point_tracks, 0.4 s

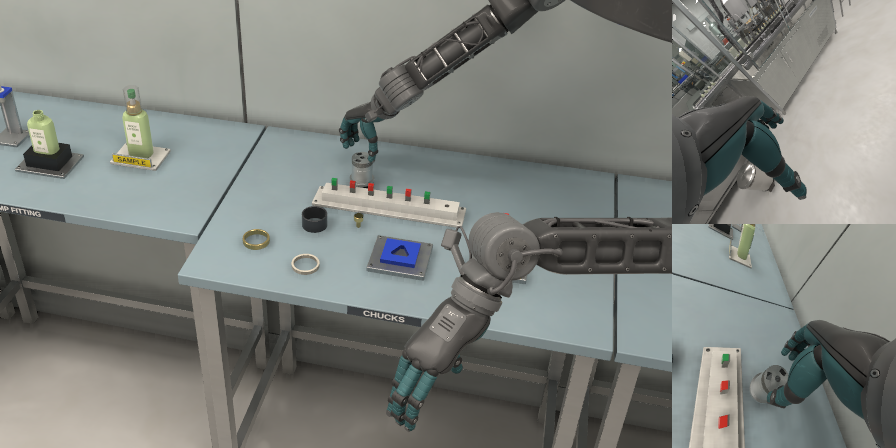R 54 -169 1972, 0 79 61, -66 -46 59, 63, tips 15 8 125, 21 86 125, 4 86 125, -12 87 122. L 120 217 1155, 0 79 61, 74 -41 53, 96, tips 15 12 123, 21 -106 124, 4 -106 125, -13 -107 122. Base. Camera 1171, 0 -79 -61
0: (359.8, 102.0, 1.899)
1: (371.4, 156.1, 1.947)
2: (346.4, 141.1, 1.997)
3: (0.015, 0.008, 0.125)
4: (0.021, 0.086, 0.125)
5: (0.004, 0.086, 0.125)
6: (-0.012, 0.087, 0.122)
10: (431.9, 321.7, 1.081)
11: (455.1, 365.2, 1.185)
12: (395.0, 409.9, 1.124)
13: (0.015, 0.012, 0.123)
14: (0.021, -0.106, 0.124)
15: (0.004, -0.106, 0.125)
16: (-0.013, -0.107, 0.122)
base: (0.000, 0.000, 0.000)

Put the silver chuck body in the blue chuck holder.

0: (361.6, 113.1, 1.912)
1: (373.0, 166.5, 1.961)
2: (348.2, 151.4, 2.010)
4: (0.021, 0.086, 0.126)
10: (431.9, 321.7, 1.081)
11: (455.1, 365.2, 1.185)
12: (394.9, 409.9, 1.124)
